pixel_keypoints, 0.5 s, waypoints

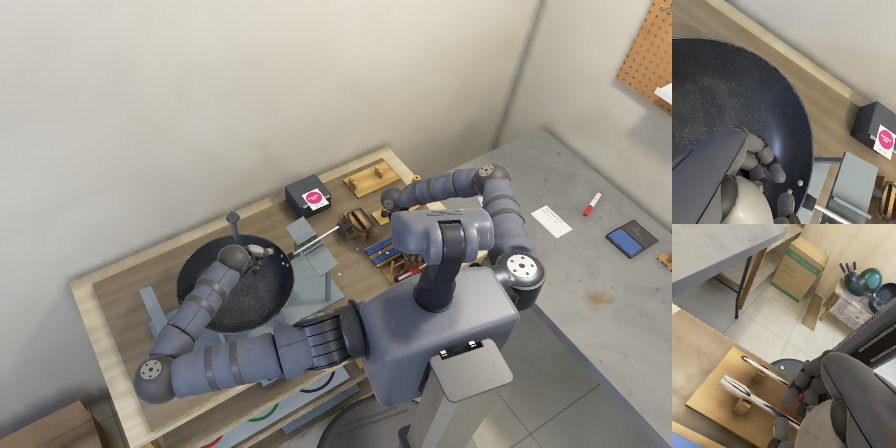R 250 101 1752, 8 57 82, 52 67 -52, 4, tips 18 33 107, 18 61 108, 6 43 73, -10 41 64, -21 39 58. L -181 76 1494, 68 -4 74, 72 -14 -67, 4, tips 18 -33 106, 18 -61 107, 7 -43 74, -10 -40 66, -21 -39 60. Base. Camera 1478, 2 -62 -78

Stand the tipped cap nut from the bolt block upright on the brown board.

R578503480576533480578538483t500500500i500499500m500501501r500499502l500500502 L396546500436540498428541502t500500500i500500500m500500499r500500499l500500500 B500500500
